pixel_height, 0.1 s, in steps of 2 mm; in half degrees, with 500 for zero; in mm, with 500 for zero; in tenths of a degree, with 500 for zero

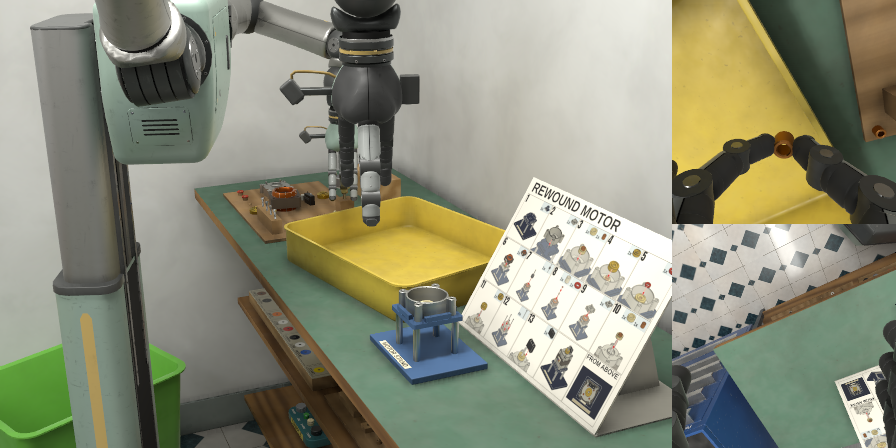R 29 300 990, 0 100 0, 0 0 100, 126, tips 0 -75 145, 23 74 147, 0 74 147, -23 74 147. L 2 579 1960, 0 100 0, 3 0 100, 9, tips 0 14 145, 23 -90 139, 0 -13 147, -23 -83 143. Base. Camera 1528, -1 32 95, 100 3 0

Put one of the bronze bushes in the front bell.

R367190614 L354191474500499500491t500494497i500499500m500510496r500500500 B500500500
